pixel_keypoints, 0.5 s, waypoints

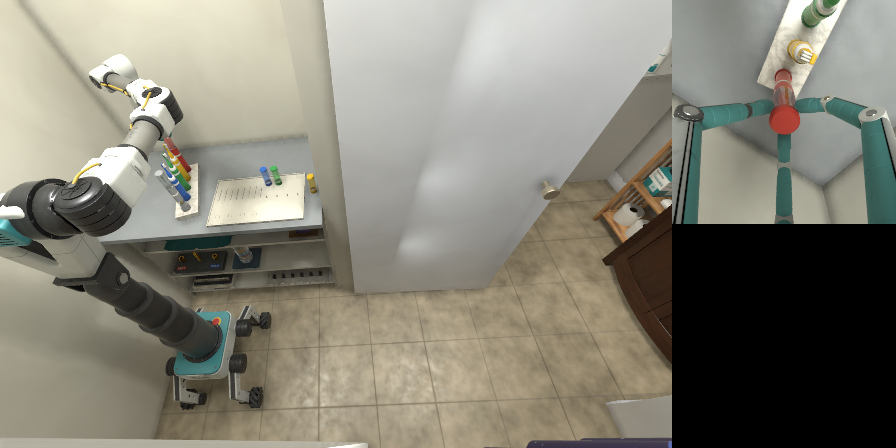R -747 -385 1310, 8 59 80, -98 20 -4, 26, tips 0 -19 199, 17 10 199, -17 10 199. Base. Camera 998, -9 -58 -81

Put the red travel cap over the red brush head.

R313330500335366500322368500t500499500i501501500m498501500 B500500500
